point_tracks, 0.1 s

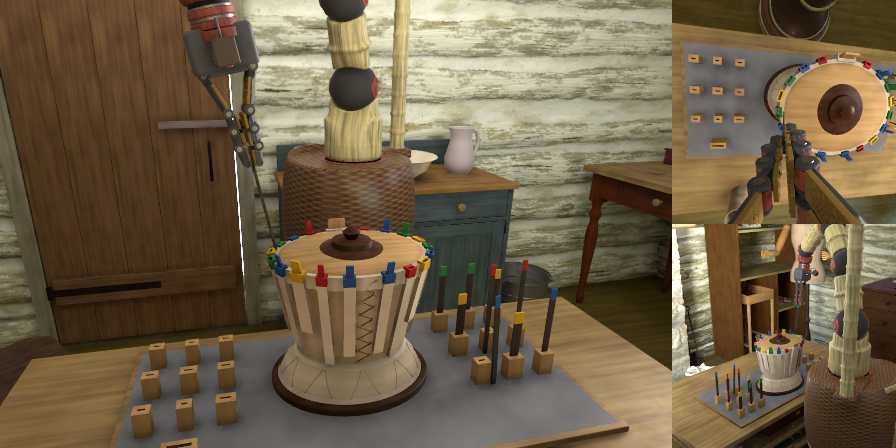R -130 -106 691, 20 91 37, 92 -30 24, 2. Base. Camera 551, 0 -95 -32
0: (226.1, 70.6, 0.647)
1: (241.7, 154.7, 0.689)
2: (255.8, 150.9, 0.694)
base: (0.000, 0.000, 0.000)

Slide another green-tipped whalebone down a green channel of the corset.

0: (223.7, 73.5, 0.647)
1: (239.9, 157.2, 0.690)
2: (252.8, 153.8, 0.695)
